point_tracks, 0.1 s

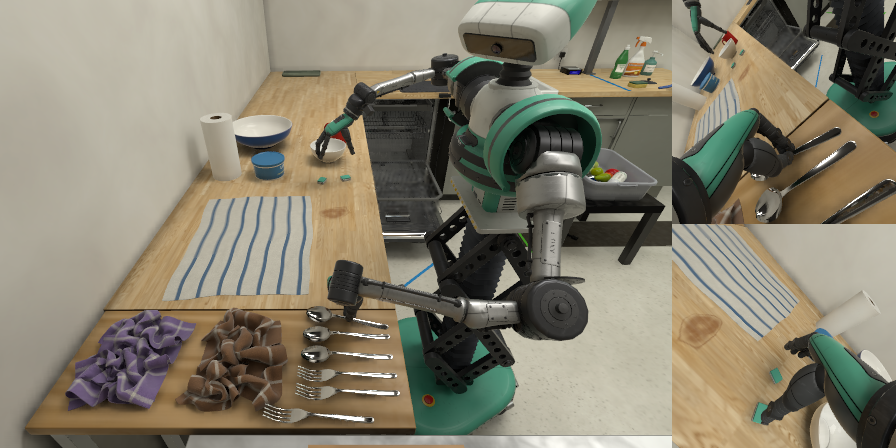R 2 -249 1262, 2 82 57, -97 16 -20, 96, tips 15 -12 123, 21 106 124, 4 106 125, -13 107 122, -28 104 102. L 31 202 802, -6 82 57, -12 56 -82, 0, tips 15 -39 123, 23 -50 125, 6 -52 124, -10 -41 59, -21 -40 54. Base. Camera 1557, -1 -82 -57
0: (335.0, 119.2, 1.194)
1: (351.2, 150.7, 1.274)
2: (319.5, 154.6, 1.250)
3: (0.015, -0.012, 0.123)
4: (0.021, 0.106, 0.124)
5: (0.004, 0.106, 0.125)
6: (-0.013, 0.107, 0.122)
7: (-0.028, 0.104, 0.102)
10: (353.9, 273.6, 0.733)
11: (348.5, 316.4, 0.794)
12: (349.3, 309.6, 0.810)
13: (0.015, -0.039, 0.123)
14: (0.023, -0.050, 0.125)
15: (0.006, -0.052, 0.124)
16: (-0.010, -0.041, 0.059)
17: (-0.021, -0.040, 0.054)
base: (0.000, 0.000, 0.000)

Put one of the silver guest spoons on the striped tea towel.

0: (334.8, 119.2, 1.193)
1: (351.1, 150.8, 1.273)
2: (319.3, 154.6, 1.250)
10: (350.3, 272.4, 0.731)
11: (346.2, 317.4, 0.787)
12: (347.5, 306.9, 0.812)
13: (0.015, -0.032, 0.124)
14: (0.024, -0.062, 0.126)
15: (0.006, -0.062, 0.125)
16: (-0.010, -0.041, 0.063)
17: (-0.021, -0.040, 0.056)
